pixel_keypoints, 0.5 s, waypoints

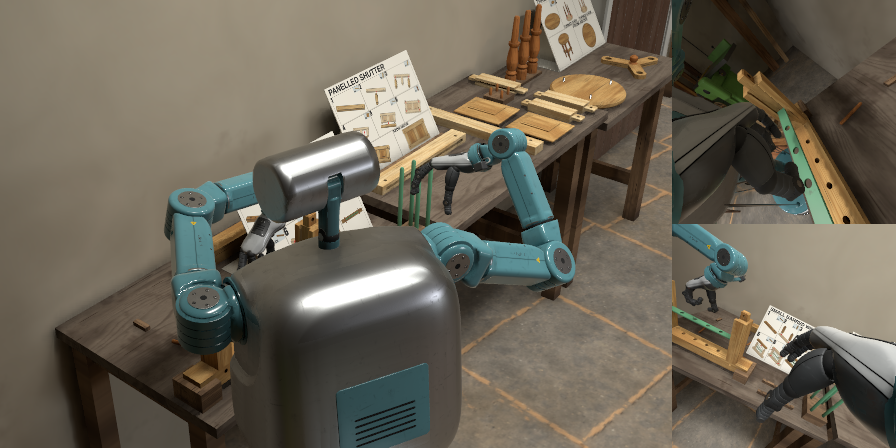R 219 -58 2108, -35 86 37, -73 -50 46, 81, tips 15 -3 125, 24 92 126, 6 95 125. L -175 109 2066, 3 82 57, 51 -50 70, 28, tips 16 -17 107, 16 -77 107, 6 -44 74. Base. Camera 1387, 0 -85 -52

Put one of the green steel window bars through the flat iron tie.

R599401524598470544575451532t500517500i500480500m500477500 L397489483411540488404564484t500500500i500500500m500499499 B500500500
